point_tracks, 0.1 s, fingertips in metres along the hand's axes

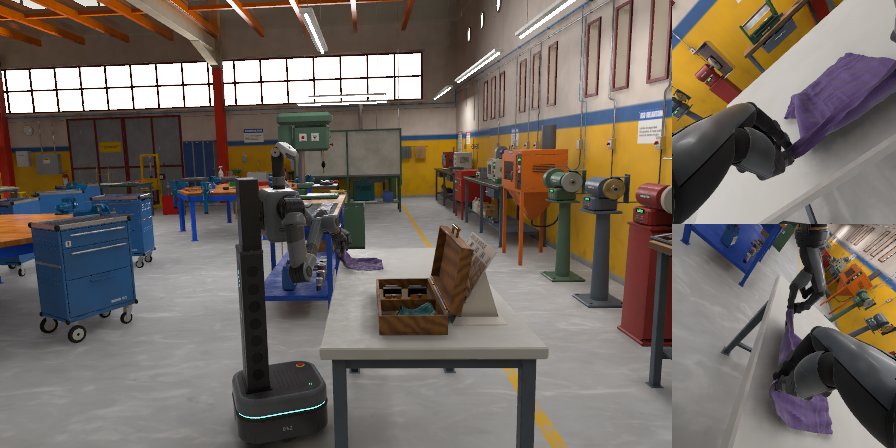R 21 162 2614, 16 98 14, 31 -19 93, 0, tips 15 42 124, 24 51 125, 6 52 125, -14 42 56. L 49 138 2829, 13 98 14, -99 12 10, 0, tips 20 -44 121, 25 -59 125, 6 -51 123, -14 -43 56. Base. Camera 1429, -3 -99 -15
0: (335.4, 231.5, 2.597)
1: (338.4, 254.2, 2.604)
2: (339.6, 253.3, 2.623)
3 thumb: (0.015, 0.042, 0.124)
4 index: (0.024, 0.051, 0.125)
5 middle: (0.006, 0.052, 0.125)
6 ring: (-0.014, 0.042, 0.056)
10: (340.9, 226.6, 2.813)
11: (341.9, 247.5, 2.830)
12: (345.3, 247.1, 2.828)
13 thumb: (0.020, -0.044, 0.121)
14 index: (0.025, -0.059, 0.125)
15 middle: (0.006, -0.051, 0.123)
16 ring: (-0.014, -0.043, 0.056)
base: (0.000, 0.000, 0.000)

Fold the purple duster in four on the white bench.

0: (335.2, 231.6, 2.596)
1: (338.3, 254.3, 2.604)
2: (339.5, 253.4, 2.622)
3 thumb: (0.020, 0.069, 0.111)
4 index: (0.023, 0.036, 0.119)
5 middle: (0.006, 0.038, 0.118)
6 ring: (-0.013, 0.042, 0.056)
10: (340.7, 226.6, 2.813)
11: (341.8, 247.5, 2.830)
12: (345.2, 247.1, 2.828)
13 thumb: (0.019, -0.062, 0.113)
14 index: (0.023, -0.043, 0.119)
15 middle: (0.006, -0.044, 0.119)
16 ring: (-0.013, -0.042, 0.056)
